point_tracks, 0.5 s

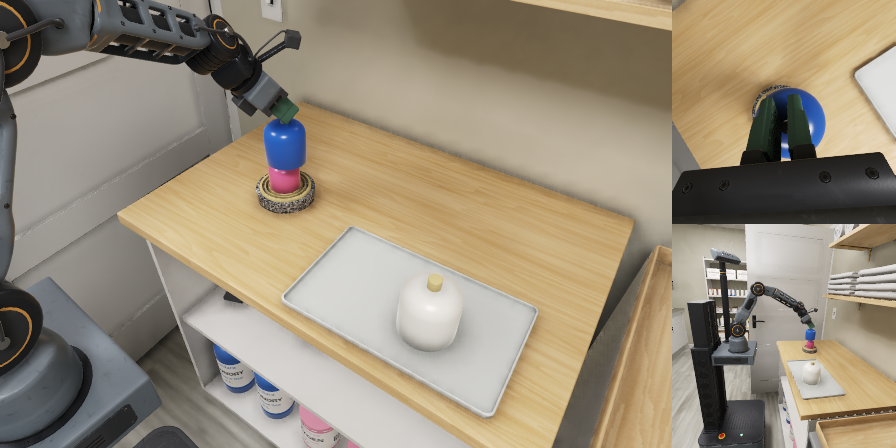R -93 -211 870, 55 36 75, 51 57 -65, 10. Camera 648, 0 -74 -67
0: (239.0, 70.7, 0.780)
1: (281.2, 106.2, 0.880)
2: (288.4, 113.0, 0.860)

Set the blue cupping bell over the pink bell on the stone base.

0: (239.0, 90.7, 0.835)
1: (279.7, 122.8, 0.932)
2: (284.2, 127.3, 0.919)
